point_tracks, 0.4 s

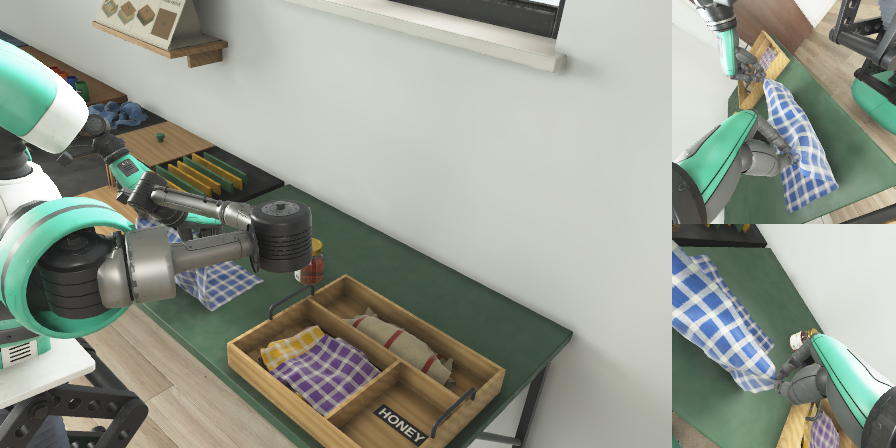R -280 71 1301, 13 90 42, 54 -42 73, 0, tips 13 36 125, 17 50 125, 7 45 63, -10 43 56, -22 41 51. L -456 -24 1440, 10 76 64, -72 -39 58, 0, tips 15 -40 125, 17 -54 126, 7 -45 63, -11 -43 56, -22 -42 51. Base. Camera 888, 5 -85 -52
0: (190.5, 204.9, 1.250)
1: (200.2, 258.4, 1.293)
2: (206.7, 254.1, 1.308)
3: (0.013, 0.036, 0.125)
4: (0.017, 0.050, 0.125)
5: (0.007, 0.045, 0.063)
6: (-0.010, 0.043, 0.056)
7: (-0.022, 0.041, 0.051)
10: (125.1, 171.1, 1.363)
11: (139.3, 211.0, 1.445)
12: (143.8, 214.2, 1.434)
13: (0.015, -0.040, 0.125)
14: (0.017, -0.054, 0.126)
15: (0.007, -0.045, 0.063)
16: (-0.011, -0.043, 0.056)
17: (-0.022, -0.042, 0.051)
base: (0.000, 0.000, 0.000)

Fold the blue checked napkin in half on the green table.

0: (196.9, 204.0, 1.260)
1: (206.0, 257.0, 1.304)
2: (212.5, 252.7, 1.318)
3: (0.017, 0.055, 0.118)
4: (0.020, 0.032, 0.118)
7: (-0.021, 0.041, 0.051)
10: (133.0, 169.3, 1.376)
11: (145.6, 209.6, 1.457)
12: (150.1, 212.8, 1.446)
13: (0.017, -0.059, 0.117)
14: (0.020, -0.032, 0.117)
15: (0.007, -0.044, 0.063)
16: (-0.011, -0.044, 0.055)
17: (-0.021, -0.041, 0.052)
